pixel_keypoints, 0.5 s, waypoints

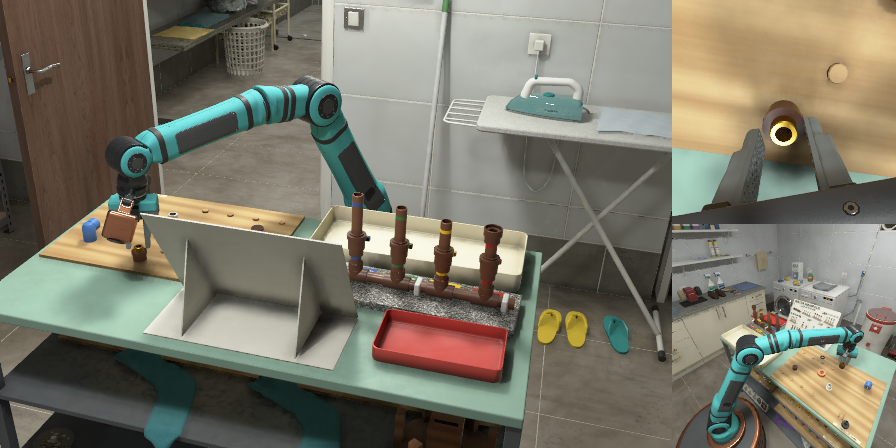R -481 46 1859, -2 89 45, 99 -3 10, 35. Base. Camera 1811, 2 -89 -46

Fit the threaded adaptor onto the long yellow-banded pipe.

R299465502299531503307531501 B500500500
